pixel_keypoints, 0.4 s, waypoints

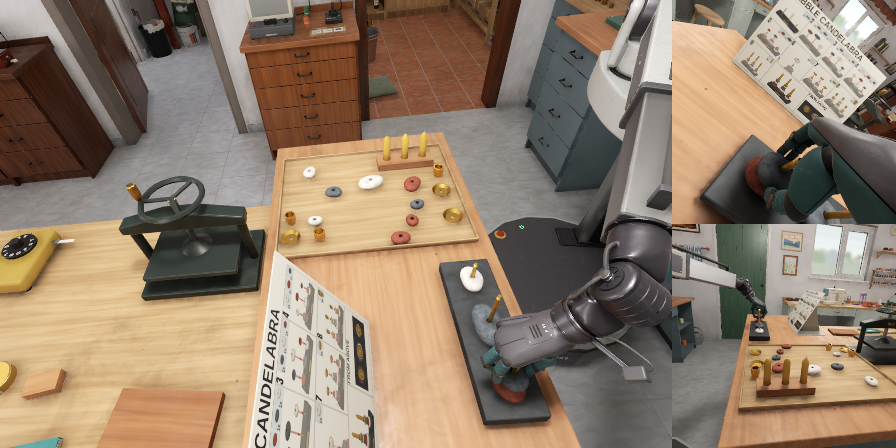R 300 253 628, 9 69 72, -99 9 4, 41, tips 15 17 122, 24 74 123, 6 72 123, -8 29 64, -17 31 57. Base. Camera 1532, -9 -69 -72

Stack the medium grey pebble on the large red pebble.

R692673508686719507659722506t500507499i500496500m500497499r500500499l500500501 B500500500
